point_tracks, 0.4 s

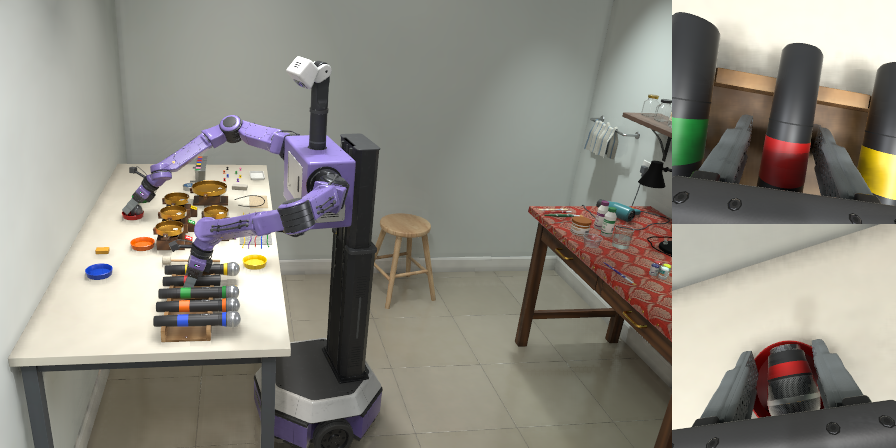R -841 -69 2534, -71 65 28, 0 -40 92, 55. L -478 202 1999, -41 86 31, -14 -40 91, 60. Base. Camera 1025, 6 -92 -39
0: (146.4, 186.3, 2.500)
1: (125.3, 209.5, 2.500)
2: (130.8, 202.6, 2.568)
10: (198.6, 254.4, 1.961)
11: (186.8, 279.9, 2.035)
12: (184.8, 292.1, 1.962)
base: (0.000, 0.000, 0.000)

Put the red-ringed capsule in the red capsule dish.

0: (148.9, 174.6, 2.481)
1: (127.6, 198.0, 2.480)
2: (133.1, 191.4, 2.549)
10: (199.1, 239.8, 1.941)
11: (186.2, 265.7, 2.014)
12: (184.1, 277.6, 1.941)
